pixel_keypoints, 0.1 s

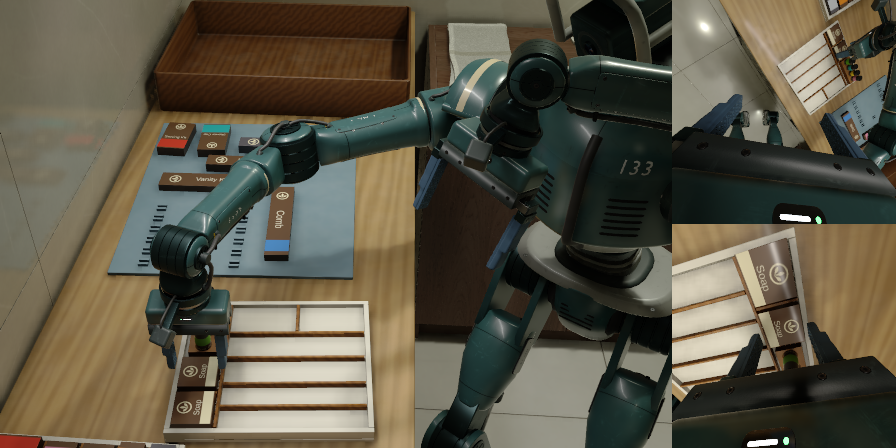R -205 198 1199, 0 78 63, -100 0 1, 63. L 147 5 970, -31 78 54, -66 -59 47, 110. Base. Camera 956, 0 -78 -62

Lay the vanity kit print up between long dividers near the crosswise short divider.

R349569498385661497333657500 L664378500 B500500500
